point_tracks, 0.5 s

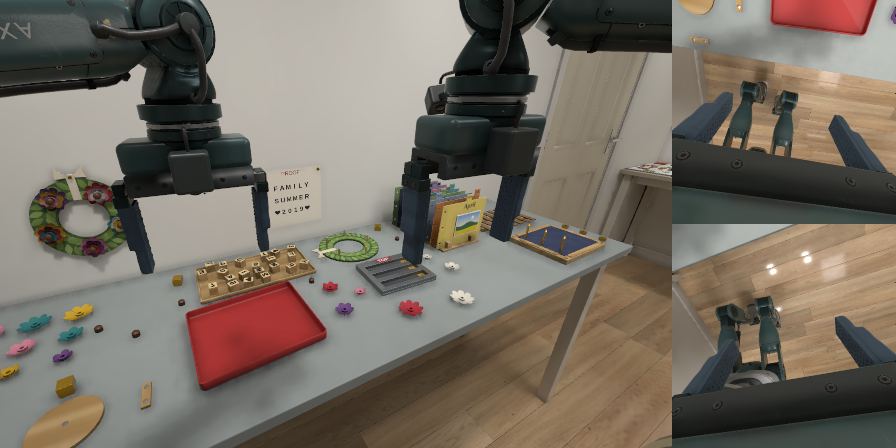R 129 15 312, 0 92 40, 92 -16 37, 110. L -143 28 336, 0 92 40, 92 -16 37, 110. Base. Head -24 23. Camera 1272, 0 -92 -40
0: (481.7, 115.0, 0.264)
1: (407.7, 249.4, 0.288)
2: (503.4, 227.0, 0.336)
10: (186.1, 137.6, 0.288)
11: (265.3, 237.6, 0.360)
12: (140.3, 259.9, 0.312)
base: (0.000, 0.000, 0.000)
head: (-0.415, 0.409)

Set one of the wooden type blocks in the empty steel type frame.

0: (481.0, 114.9, 0.265)
1: (407.3, 249.1, 0.288)
2: (502.9, 226.8, 0.336)
10: (186.3, 137.8, 0.289)
11: (265.3, 237.6, 0.361)
12: (140.5, 259.8, 0.313)
base: (0.088, -0.083, -0.103)
